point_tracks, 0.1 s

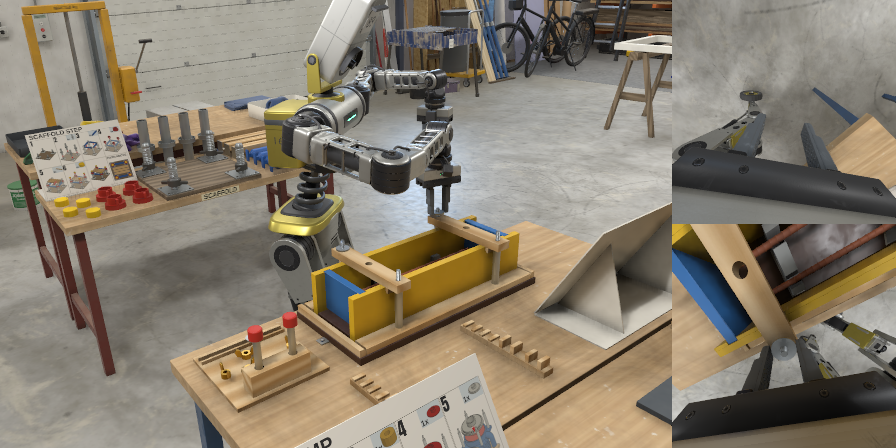R 277 -41 1681, 5 93 37, -94 17 -31, 33. L 333 -277 2094, 5 92 39, 88 14 -45, 50. Base. Camera 1604, -5 -92 -39
0: (437.5, 165.4, 1.637)
1: (445.6, 206.3, 1.689)
2: (428.3, 209.5, 1.673)
10: (433.8, 105.9, 2.048)
11: (443.4, 142.0, 2.078)
12: (423.6, 140.3, 2.110)
base: (0.000, 0.000, 0.000)

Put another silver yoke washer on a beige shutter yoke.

0: (437.4, 168.2, 1.640)
1: (440.2, 210.0, 1.687)
2: (433.7, 211.2, 1.681)
10: (433.8, 105.9, 2.048)
11: (443.4, 142.0, 2.079)
12: (423.6, 140.3, 2.111)
